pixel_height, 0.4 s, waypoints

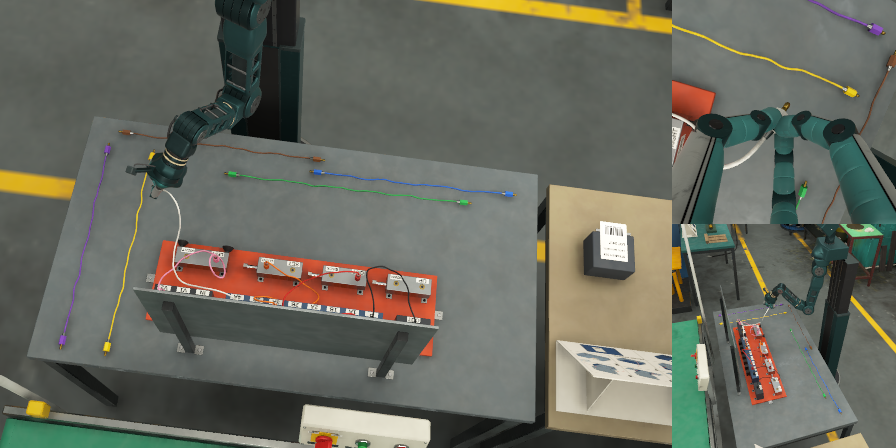R -356 1764 836, -38 92 9, 28 2 96, 0, tips 0 -12 151, -1 0 145, -11 6 152. Base. Camera 1927, 6 92 38, 100 -6 0

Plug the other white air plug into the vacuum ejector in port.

R179195172480486475517t500522486i484491486m529483477 B500500501
